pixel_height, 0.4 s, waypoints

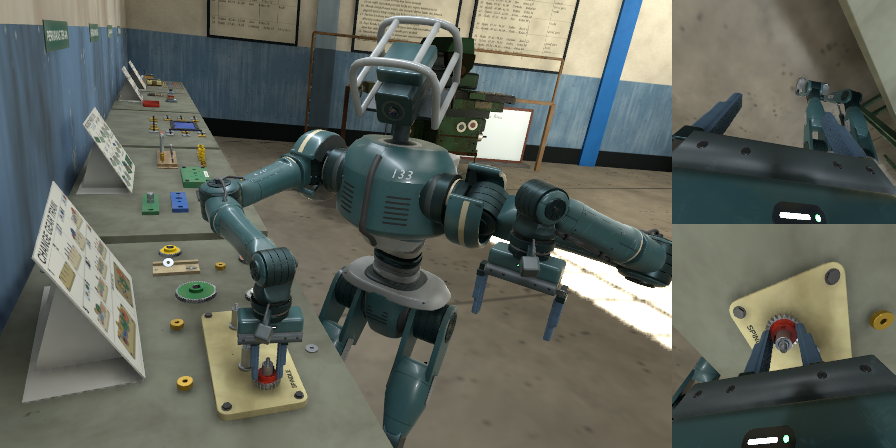R -70 560 726, 0 100 0, -98 0 -22, 33. L 339 399 709, 1 100 1, -83 0 56, 110. Base. Camera 607, 3 34 94, 100 -10 0

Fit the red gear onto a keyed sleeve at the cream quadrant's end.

R266371044500500500489 L511317208 B500500500
